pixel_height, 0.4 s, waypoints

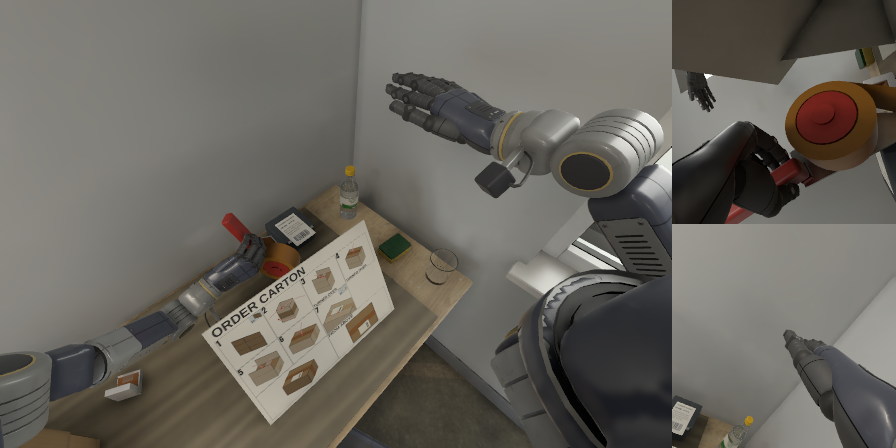R 130 287 406, -32 82 47, -47 -57 67, 27, tips 55 104 74, 26 140 102, 4 153 102, -17 145 98, -40 123 85. L -210 619 448, 13 8 99, -92 38 9, 15, tips 15 -30 125, 21 -61 125, 3 -60 122, -13 -60 119, -27 -59 109. Base. Head -20 50. Camera 829, 0 77 64, 100 0 0

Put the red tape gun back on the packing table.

R416144542i500504495m500500501r500500500l500500500 L241243201485482484485t502456477i500515494m501516492r500506497l500501499 B500500500 E499500
